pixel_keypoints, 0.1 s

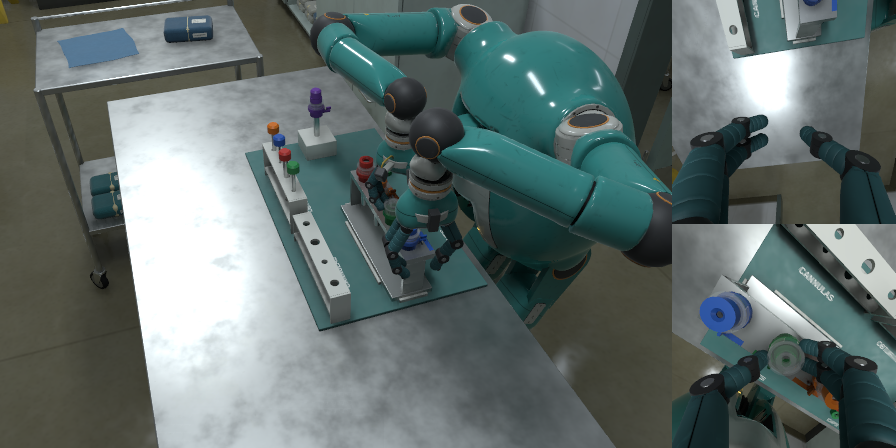R 115 -37 1249, -2 76 65, -87 -33 36, 31, tips 0 -24 145, 12 25 146, -12 24 146. L 130 61 990, -1 76 65, 99 -9 11, 34, tips 0 26 145, 12 -25 147, -12 -25 146. Base. Camera 945, 0 -76 -65

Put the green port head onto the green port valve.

R562395500562478499552463502t500511496i500491498m500490497 L590468500598555500566560500i500500500m500500500 B500500500
